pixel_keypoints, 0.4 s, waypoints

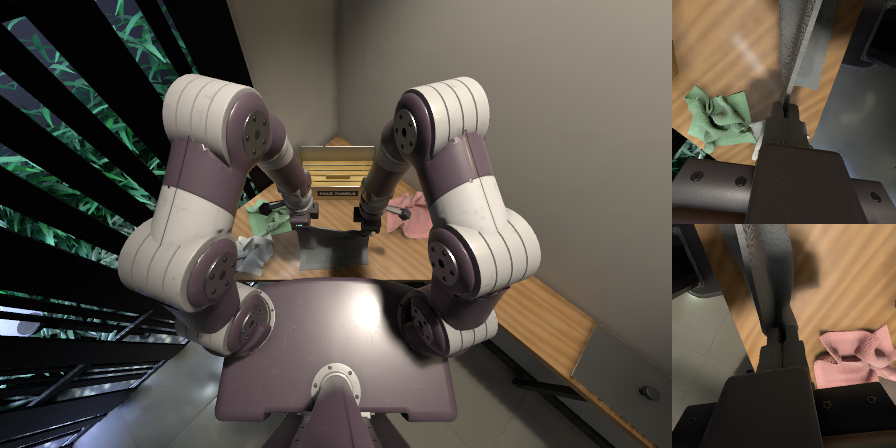R 94 18 773, -1 45 89, 1 -89 45, 6. L -92 8 751, 0 45 89, 0 89 -45, 3. Base. Head 0 63. Camera 1665, 0 -45 -89

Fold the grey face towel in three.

R531468565527504554527489559 L465462567470495561471490555 B500500501 E505499
